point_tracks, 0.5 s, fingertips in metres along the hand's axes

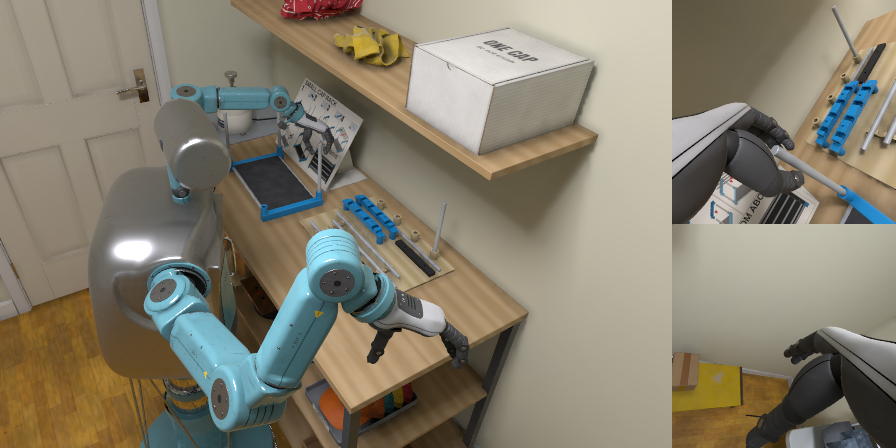R 112 189 751, 5 78 62, 100 -3 -5, 96, tips 15 -12 123, 21 106 124, 4 106 125. L -58 -248 1757, 8 78 63, -99 14 -4, 28, tips 15 -25 124, 24 -68 125, 6 -68 125. Base. Camera 1122, 4 -78 -62
0: (417.2, 296.7, 0.676)
1: (372.8, 355.4, 0.753)
2: (454.0, 354.1, 0.748)
3 thumb: (0.015, -0.012, 0.123)
4 index: (0.021, 0.106, 0.124)
5 middle: (0.004, 0.106, 0.125)
10: (314.2, 117.1, 1.682)
11: (310.8, 150.2, 1.756)
12: (325.0, 148.4, 1.758)
13 thumb: (0.015, -0.025, 0.124)
14 index: (0.024, -0.068, 0.125)
15 middle: (0.006, -0.068, 0.125)
base: (0.000, 0.000, 0.000)

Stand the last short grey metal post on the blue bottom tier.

10: (316.3, 100.8, 1.642)
11: (313.1, 135.3, 1.716)
12: (326.9, 133.5, 1.718)
13 thumb: (0.015, -0.026, 0.124)
15 middle: (0.006, -0.067, 0.125)
